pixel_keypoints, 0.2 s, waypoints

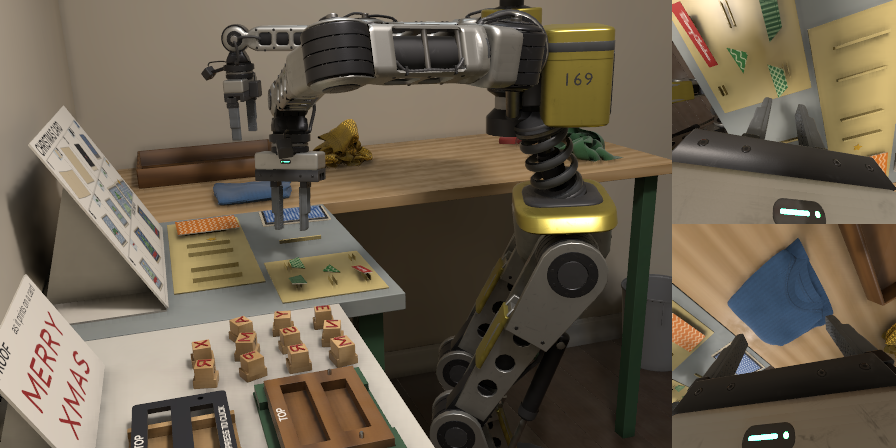R -213 -219 1648, 5 95 30, 19 -30 94, 110. L -76 -2 1210, 1 99 17, -97 -4 26, 34. Base. Camera 419, -5 -95 -30

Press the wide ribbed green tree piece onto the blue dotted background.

R404282500400367500417352500 L454405447442517437475513449 B500500500
